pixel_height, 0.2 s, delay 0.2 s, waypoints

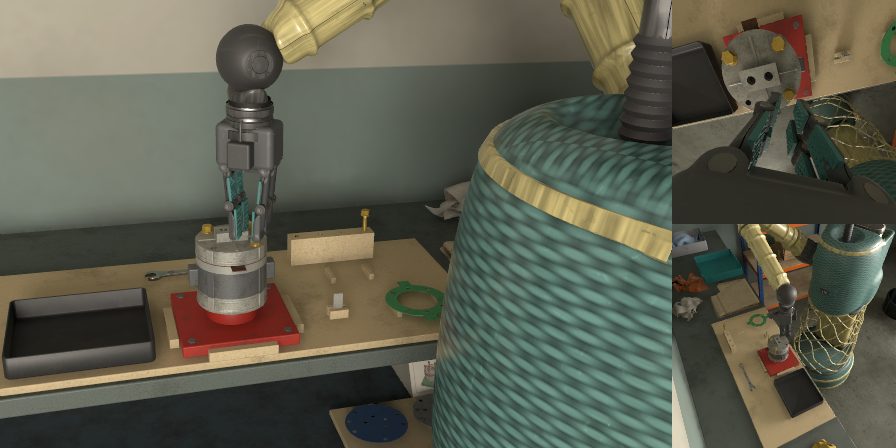R -106 444 1057, 0 100 -1, 97 0 -23, 19. Base. Camera 642, 1 38 92, 100 -3 0

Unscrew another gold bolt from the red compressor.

R250230186500500500500 B500500500
